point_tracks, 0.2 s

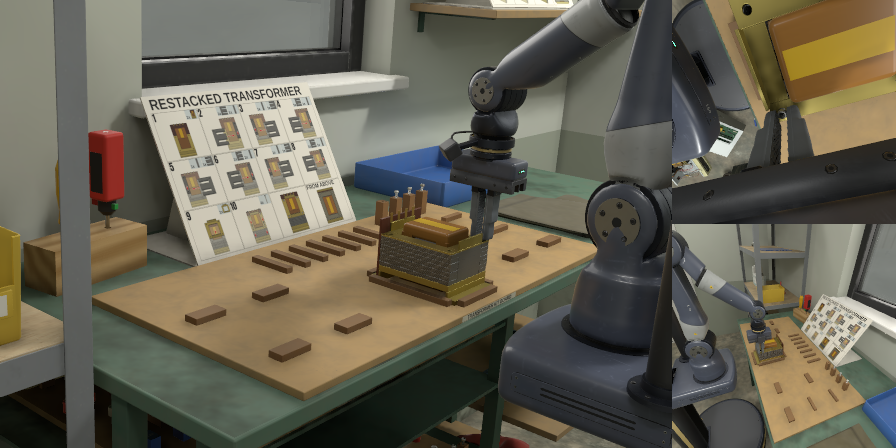R 232 10 1407, -6 96 28, -77 -22 60, 10. Base. Camera 1375, 6 -96 -28
0: (489.3, 155.4, 1.374)
1: (489.3, 231.6, 1.398)
2: (473.1, 227.4, 1.416)
base: (0.000, 0.000, 0.000)

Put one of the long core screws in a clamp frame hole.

0: (489.4, 155.5, 1.373)
1: (491.6, 232.4, 1.395)
2: (470.6, 226.8, 1.418)
